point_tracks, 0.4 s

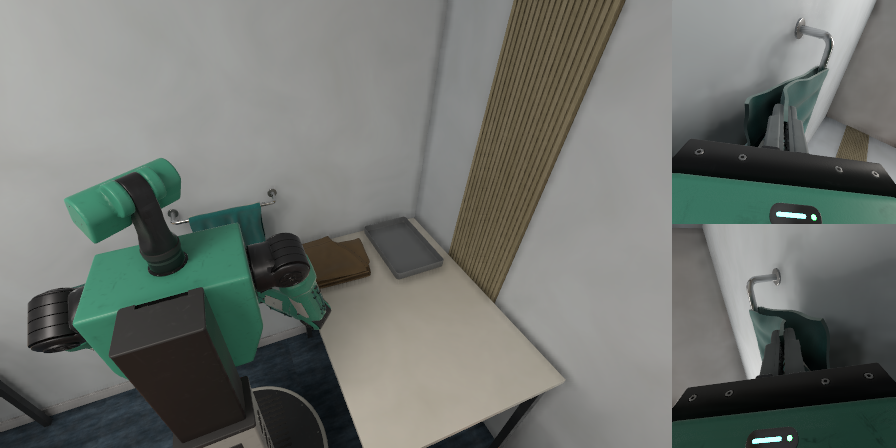R -320 106 1425, 0 -99 -10, -28 -10 95, 3. L -549 158 1369, -8 -99 -12, 29 10 -95, 3. Base. Camera 1080, -2 -79 -62
0: (262.5, 274.0, 1.438)
1: (262.1, 247.7, 1.414)
2: (261.8, 246.8, 1.436)
10: (208.5, 288.0, 1.384)
11: (204.6, 261.1, 1.358)
12: (205.1, 260.0, 1.380)
base: (0.000, 0.000, 0.000)

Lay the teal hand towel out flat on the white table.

0: (263.2, 274.1, 1.389)
1: (262.6, 246.2, 1.378)
2: (262.4, 245.9, 1.401)
10: (205.6, 289.2, 1.332)
11: (202.0, 260.5, 1.320)
12: (202.7, 259.9, 1.339)
